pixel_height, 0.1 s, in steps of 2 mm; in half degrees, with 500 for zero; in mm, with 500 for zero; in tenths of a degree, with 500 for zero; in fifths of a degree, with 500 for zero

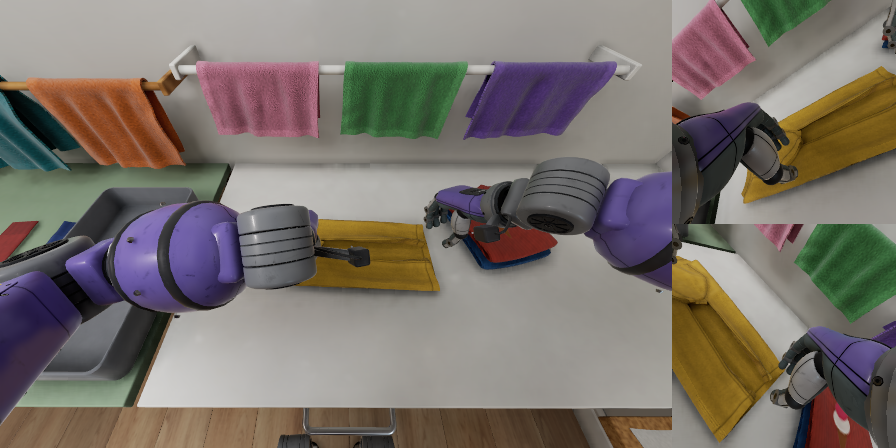R 209 396 292, 0 100 0, -34 0 94, 34, tips 15 22 124, 21 72 125, 4 71 125, -13 72 121. L -48 390 234, 0 100 0, 8 0 -100, 34, tips 15 -22 125, 21 -71 126, 4 -71 125, -12 -72 122. Base. Head 0 52. Camera 1288, 0 78 62, 100 0 0

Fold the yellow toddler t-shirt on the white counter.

R438229446500493500502t500499500i500501500m500501500r500501500 L314255449500508500502t500501500i500499500m500500500r500499500 B500500500 E500500
